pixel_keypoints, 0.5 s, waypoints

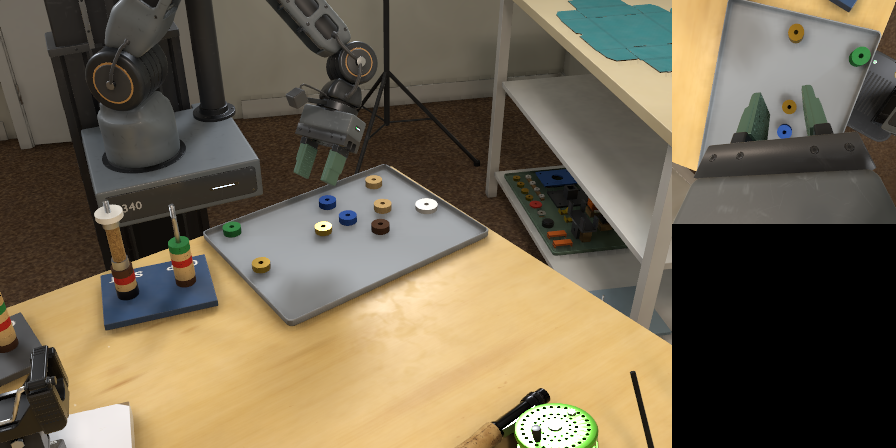R -32 -85 1234, -31 95 -4, -85 -26 46, 42. Base. Camera 729, -4 -84 -55

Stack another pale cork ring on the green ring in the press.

R562330563556433564526421563 B500500500
